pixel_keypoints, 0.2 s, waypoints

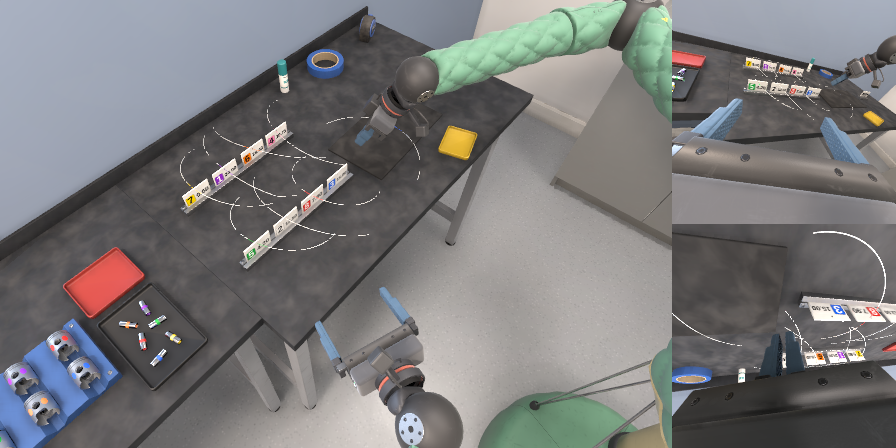R 61 -204 1031, -48 41 78, -30 75 -58, 7. L 30 146 715, -44 -59 67, 88 -43 20, 110. Camera 826, -1 -57 -82

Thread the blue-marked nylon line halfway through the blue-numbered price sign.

R560327495535365503529378500 L556720500
